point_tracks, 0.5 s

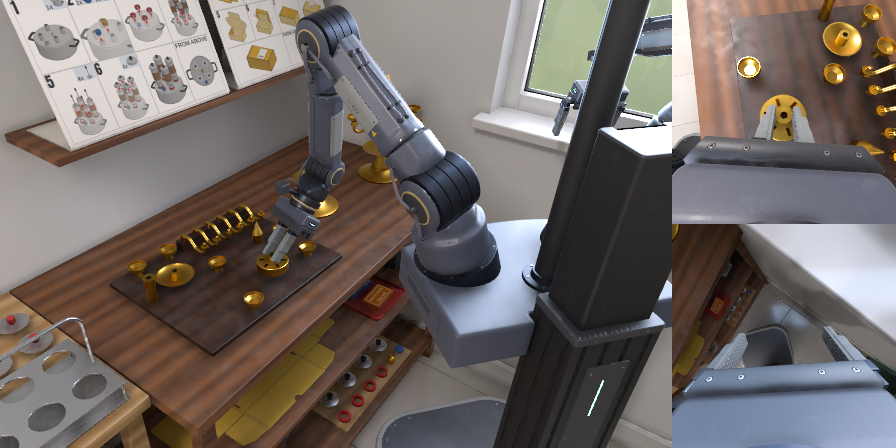R 578 -222 1284, -5 67 74, 100 -2 8, 110. L -142 67 1224, -53 85 9, -61 -44 66, 23. Base. Camera 799, 3 -84 -54
0: (601.1, 85.0, 1.195)
1: (553.8, 129.0, 1.279)
2: (606.8, 128.5, 1.290)
10: (299.6, 207.3, 1.214)
11: (266.7, 248.1, 1.239)
12: (277.0, 257.4, 1.210)
base: (0.000, 0.000, 0.000)

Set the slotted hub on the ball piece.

0: (601.3, 85.1, 1.196)
1: (553.9, 129.1, 1.279)
2: (606.9, 128.6, 1.290)
10: (317.0, 154.4, 1.224)
11: (283.4, 192.4, 1.261)
12: (285.5, 196.7, 1.245)
